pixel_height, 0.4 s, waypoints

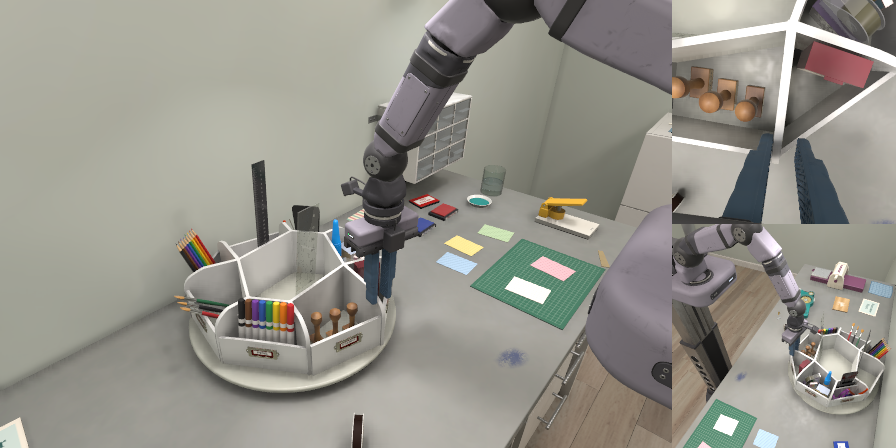R 74 526 642, 0 100 0, 85 0 53, 22. Camera 666, -1 50 87, 100 1 0

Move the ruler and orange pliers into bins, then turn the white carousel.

R382285140501486500500
